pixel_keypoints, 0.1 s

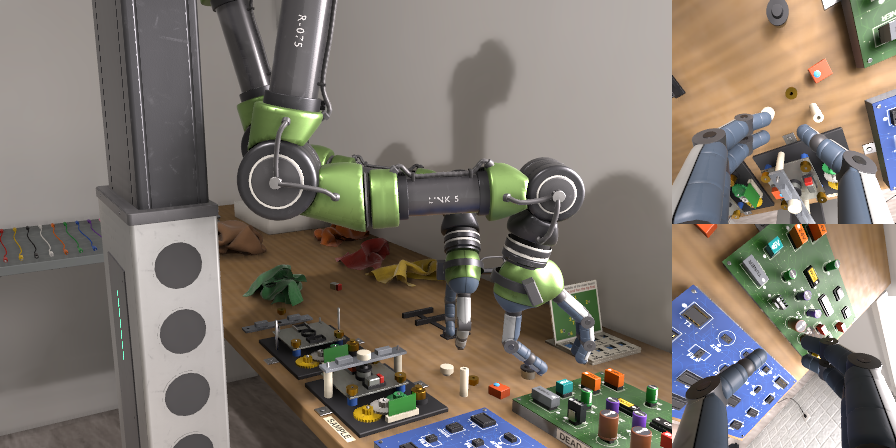R 303 181 907, 42 89 19, 90 -39 -18, 37, tips 0 -28 145, 12 27 146, -12 26 146. L 210 188 1136, 1 95 30, -5 30 -95, 28, tips 0 23 145, 12 -22 146, -12 -23 147. Base. Camera 1330, -2 -97 -22

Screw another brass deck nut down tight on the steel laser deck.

R687582500702706499738686500t500500500i500500500m500501500 L639590497640699495631676500t500500500i500500500m500500500 B500500500
